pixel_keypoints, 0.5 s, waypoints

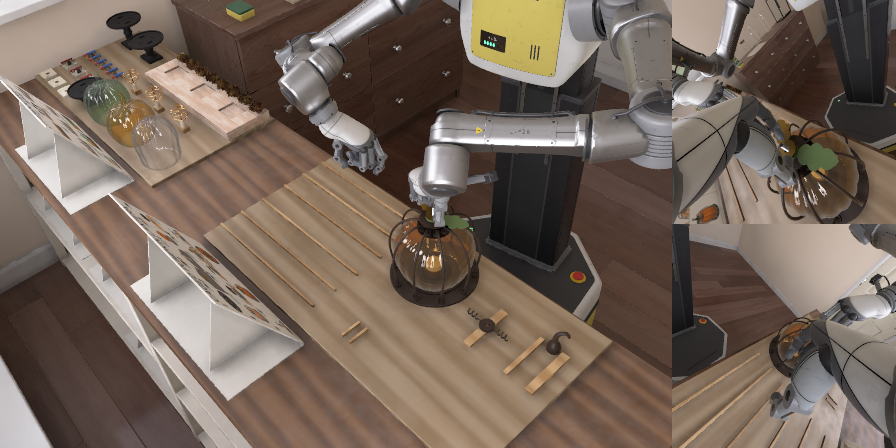R 55 -126 1471, 12 69 71, 88 25 -39, 39, tips 13 13 129, 16 89 130, 7 47 80, -11 44 71. L 197 -24 1342, 10 70 71, 23 68 -70, 16, tips 16 -28 123, 18 -73 123, 7 -48 69, -11 -46 62. Base. Camera 1903, -10 -72 -69

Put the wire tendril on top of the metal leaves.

R519349500511409501537418499t500500500i500500500m500500500r500500500 L603390473608471472596452475t499503500i499498500m500502511r500503509 B500500500
